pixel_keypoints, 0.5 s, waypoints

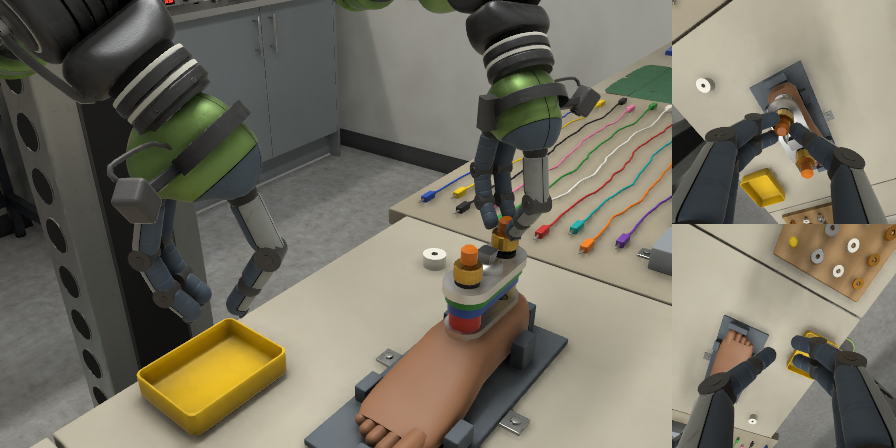R -91 54 474, 4 89 46, -98 -5 17, 17, tips 0 -17 145, 12 16 147, -12 16 147. L 175 -6 639, 3 87 49, 28 47 -84, 10, tips 0 14 146, 12 -13 147, -12 -13 147. Base. Camera 464, -4 -88 -47

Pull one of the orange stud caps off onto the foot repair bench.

R357382500405607499354603501t500500501i500500500m500500500 L669266489662449493650433487t500499499i500502499m500499500 B500500500
